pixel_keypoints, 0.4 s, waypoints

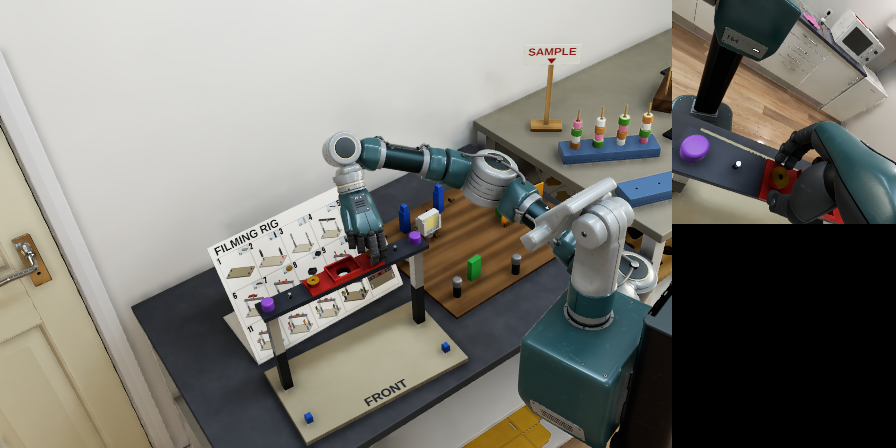R 76 55 1535, 10 76 64, 30 59 -75, 32, tips 14 24 124, 24 70 125, 6 71 126, -10 40 66, -21 39 60. Base. Camera 2085, -11 -76 -64

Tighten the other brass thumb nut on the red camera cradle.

R530472500532528499537548503t501504500i500496500m500493500r500500500l500500500 B500500500
